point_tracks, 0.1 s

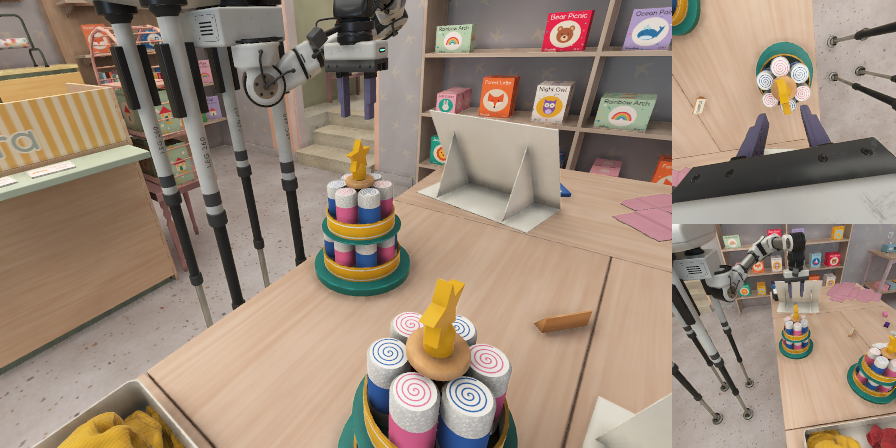R 41 -219 687, 6 88 48, -79 -25 56, 45. Base. Camera 1274, -6 -87 -49
0: (354.0, 41.3, 0.630)
1: (370.3, 111.8, 0.669)
2: (342.8, 109.3, 0.706)
base: (0.000, 0.000, 0.000)

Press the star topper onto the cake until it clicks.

0: (353.8, 33.7, 0.624)
1: (370.2, 105.2, 0.663)
2: (342.5, 103.1, 0.700)
